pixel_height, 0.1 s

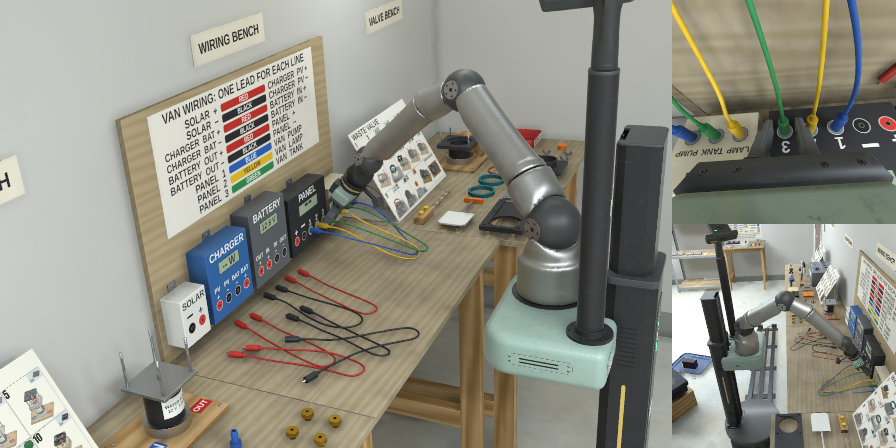R -79 857 2061, -52 82 26, -45 1 -89, 30. Base. Camera 951, -3 39 92, 100 8 0

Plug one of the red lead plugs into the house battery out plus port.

R331215099500501500500
